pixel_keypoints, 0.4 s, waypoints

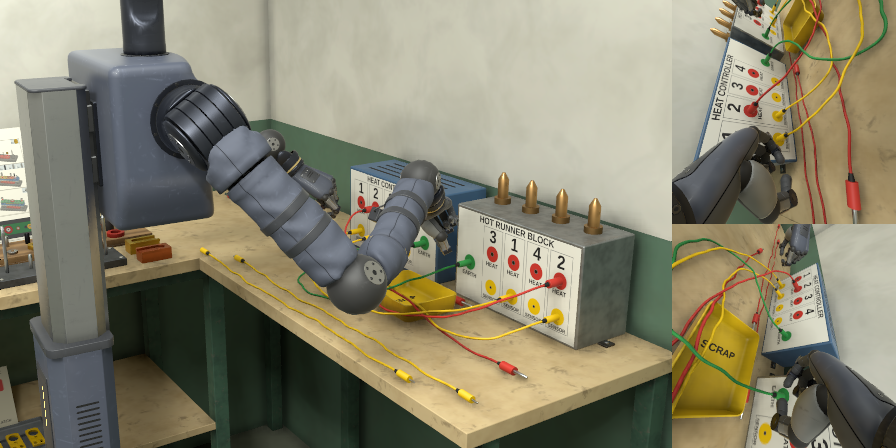R 219 52 1774, 47 81 34, -13 -32 94, 7, tips 18 31 106, 18 63 108, 6 43 74, -10 40 66, -22 39 60. L -30 -18 2164, 21 73 65, -87 -16 47, 7, tips 18 -31 107, 18 -63 108, 6 -43 74, -10 -40 66, -22 -39 60. Base. Camera 1542, 0 -96 -29

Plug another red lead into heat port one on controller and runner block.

R532434585559509570563501571t500500500i500500500m500500500r500500500l500500500 L473427518467478519481479525t500500500i500500500m500500500r500500500l500500500 B500500500
